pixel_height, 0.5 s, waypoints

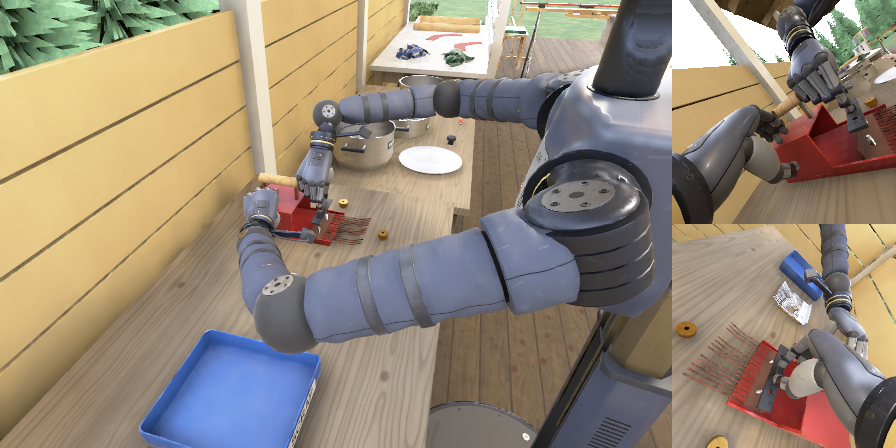R -37 556 879, 0 100 0, -29 0 -96, 4, tips 15 33 124, 16 59 126, 7 45 63, -10 41 57, -22 41 52. L -154 553 840, -5 71 70, 4 70 -71, 42, tips 15 -15 124, 21 -77 125, 4 -67 124, -12 -79 122, -28 -81 109. Base. Camera 628, 0 57 82, 100 0 0

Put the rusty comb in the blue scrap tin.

R320204072500500500496t501512497i502489496m500499501r501499500l500500499 L272207091498500499505t500501500i500499500m500489501r500499500l500500500 B500500500
